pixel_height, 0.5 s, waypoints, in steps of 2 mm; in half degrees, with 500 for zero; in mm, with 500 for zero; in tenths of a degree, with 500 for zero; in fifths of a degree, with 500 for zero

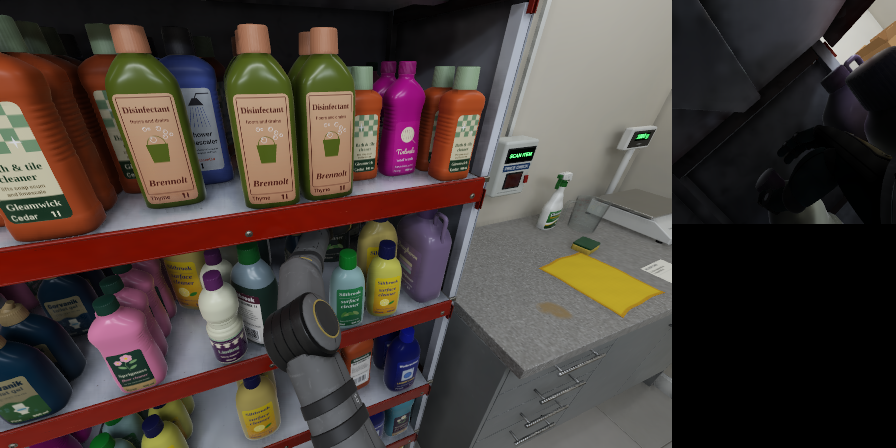R 114 330 737, 29 0 96, 96 -1 -29, 45, tips 13 11 104, 20 68 105, 5 68 105. Base. Head -31 29. Camera 1584, 0 49 87, 100 0 0

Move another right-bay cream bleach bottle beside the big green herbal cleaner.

R376196624503495496501t500500500i500500500m500500500 B500500500 E501500
